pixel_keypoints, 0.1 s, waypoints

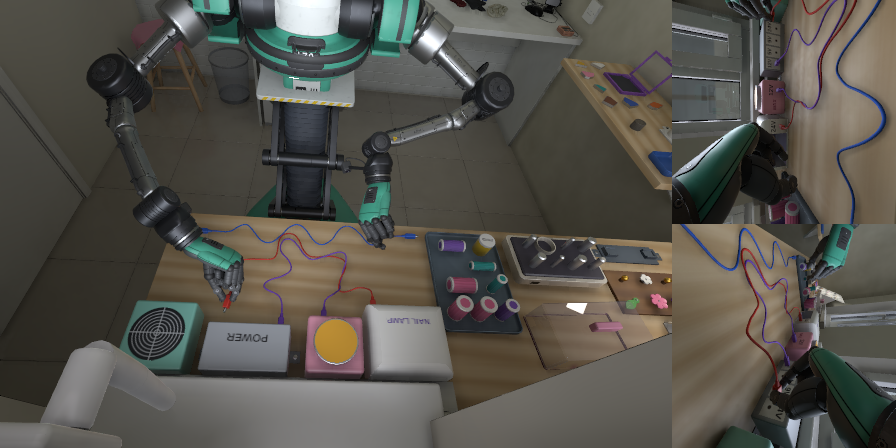R -225 149 690, 1 97 24, 99 -5 16, 0, tips 21 38 124, 16 58 125, 7 45 63, -11 43 56, -22 42 51. L 119 37 804, 49 77 40, 55 -63 55, 13, tips 15 -27 124, 15 -67 125, 6 -44 74, -10 -40 66, -21 -39 60. Base. Camera 730, 9 -59 -80

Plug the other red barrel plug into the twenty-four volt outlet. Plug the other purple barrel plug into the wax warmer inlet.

R386523501384606499398605500t497519493i503481493m500500500r500500500l501499501 L538456521562502531560513535t500500500i500500500m500500500l501501499 B499500500
